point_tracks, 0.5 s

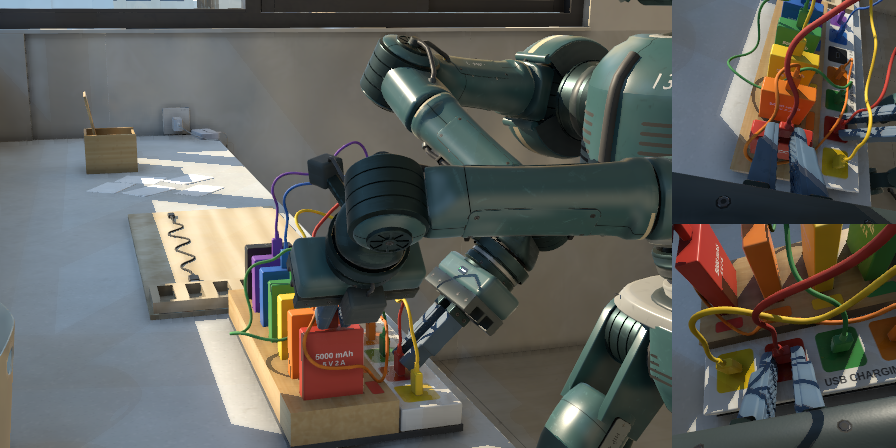R 80 143 968, -69 72 -3, -27 -23 94, 15. L -1 87 864, -19 50 85, 96 -7 26, 12. Base. Camera 431, 1 -97 -25
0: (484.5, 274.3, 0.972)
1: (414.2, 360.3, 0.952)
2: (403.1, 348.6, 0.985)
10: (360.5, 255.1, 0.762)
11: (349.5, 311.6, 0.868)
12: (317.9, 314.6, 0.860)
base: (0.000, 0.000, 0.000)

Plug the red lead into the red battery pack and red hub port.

0: (484.2, 274.6, 0.972)
1: (416.7, 363.5, 0.946)
2: (401.1, 346.8, 0.993)
10: (360.5, 256.5, 0.761)
11: (356.9, 312.2, 0.869)
12: (310.3, 316.7, 0.857)
